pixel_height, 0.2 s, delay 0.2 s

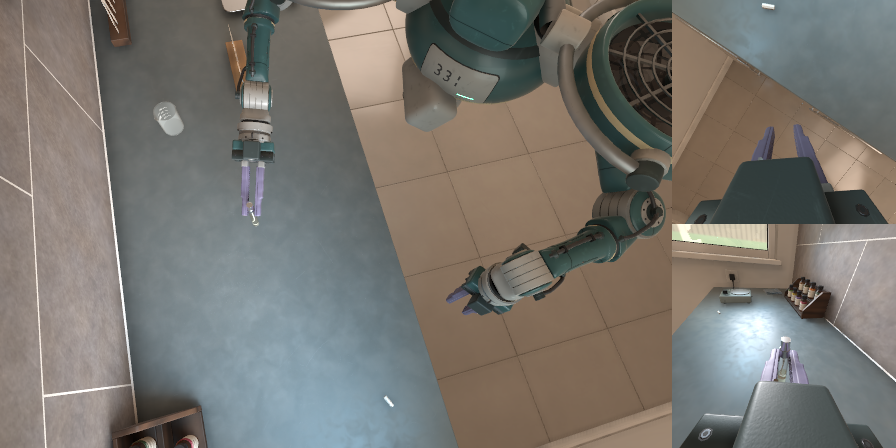R -119 800 293, -3 35 -94, -100 0 3, 14. L 302 818 110, -10 99 -7, -80 -4 60, 27. Camera 931, 6 95 32, 100 -7 0

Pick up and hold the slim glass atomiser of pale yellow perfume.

R273221132500487500486 L415278131488520516500
